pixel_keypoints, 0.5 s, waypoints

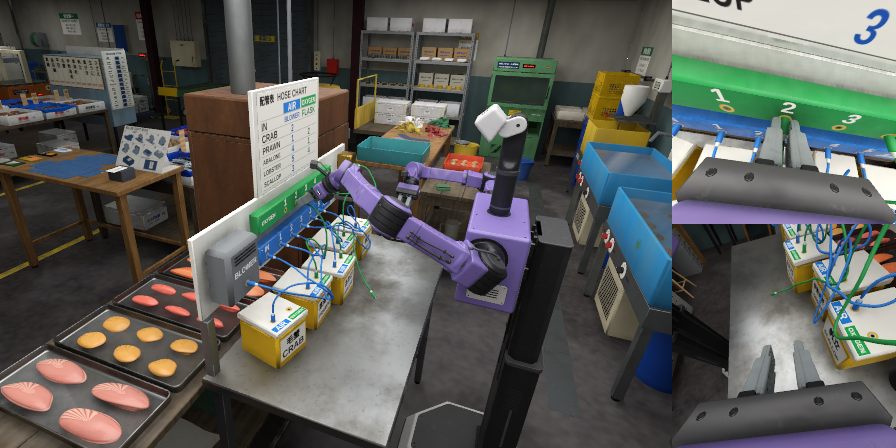R 286 -63 1791, -37 86 -35, -89 -22 40, 28. L -120 -80 1442, -75 40 52, 37 -40 84, 12. Base. Camera 929, 3 -90 -43

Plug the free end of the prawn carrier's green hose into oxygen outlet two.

R572443499569479499558476499 L491442500469462505463469495 B500500500
